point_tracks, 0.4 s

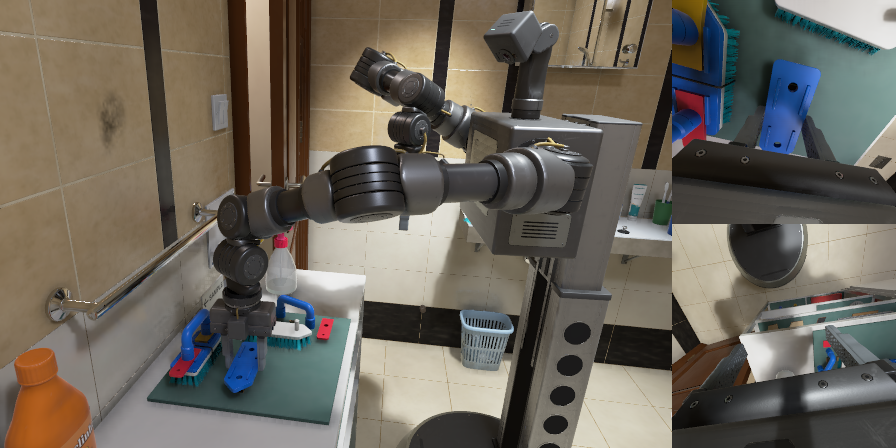R 157 -17 1063, -3 95 32, -7 32 -95, 110. L -171 261 843, -3 94 33, 100 5 -7, 51. Base. Camera 568, 3 -95 -32
0: (404.9, 166.4, 1.025)
1: (398.9, 208.1, 1.125)
2: (402.9, 224.8, 1.002)
10: (242.0, 304.6, 0.804)
11: (263.0, 362.0, 0.840)
12: (226.4, 359.2, 0.845)
base: (0.000, 0.000, 0.000)

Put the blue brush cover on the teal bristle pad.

0: (405.1, 166.4, 1.025)
1: (399.0, 208.1, 1.125)
2: (403.1, 224.7, 1.002)
10: (249.7, 273.0, 0.818)
11: (268.0, 327.3, 0.866)
12: (236.0, 331.7, 0.849)
